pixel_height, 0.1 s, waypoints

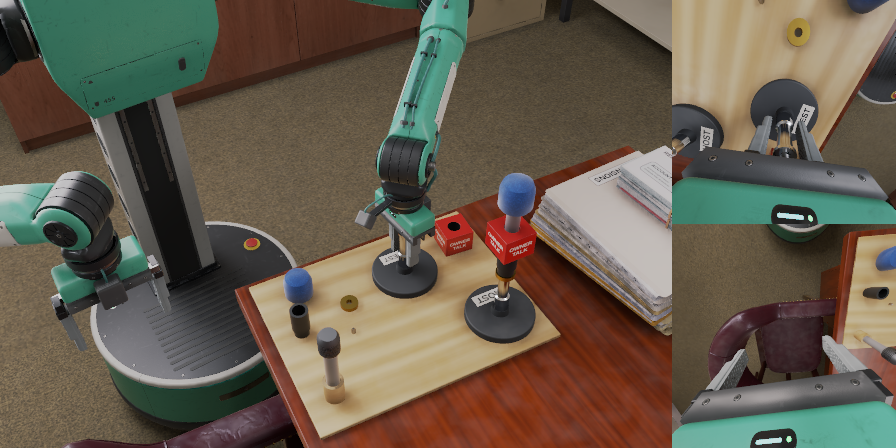R -342 788 635, 0 100 0, 86 0 50, 110. L 62 967 911, 1 100 0, -54 0 84, 36. Camera 1036, -4 70 71, 100 6 0

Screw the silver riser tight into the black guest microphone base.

R121320247500500501500 L404250069500502500476
